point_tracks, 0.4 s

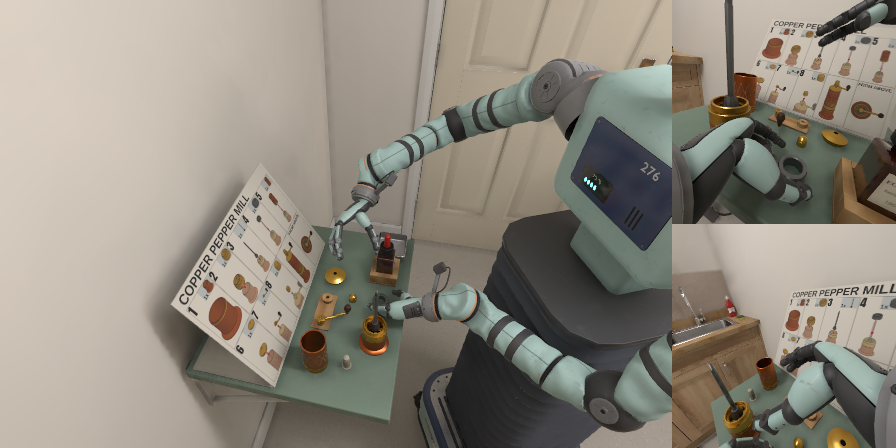R 47 58 868, 25 95 -16, -96 22 -18, 70, tips 12 -2 104, 20 80 106, 5 81 105. L 114 182 960, -41 -8 91, 85 -39 35, 39, tips 13 -4 105, 13 -75 105, 5 -37 62. Base. Camera 1686, -3 -71 -70
0: (342.6, 197.3, 0.887)
1: (376.0, 244.7, 0.876)
2: (336.8, 254.3, 0.860)
3: (0.012, -0.002, 0.104)
4: (0.020, 0.080, 0.106)
5: (0.005, 0.081, 0.105)
10: (411.4, 312.5, 0.851)
11: (392.3, 293.0, 0.971)
12: (372.4, 304.1, 0.950)
13: (0.013, -0.004, 0.105)
14: (0.013, -0.075, 0.105)
15: (0.005, -0.037, 0.062)
base: (0.000, 0.000, 0.000)

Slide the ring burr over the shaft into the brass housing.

0: (342.7, 197.3, 0.887)
1: (376.1, 244.7, 0.876)
2: (336.9, 254.3, 0.860)
10: (409.3, 313.5, 0.861)
11: (390.7, 294.1, 0.981)
12: (371.0, 305.2, 0.960)
14: (0.013, -0.075, 0.106)
15: (0.006, -0.036, 0.062)
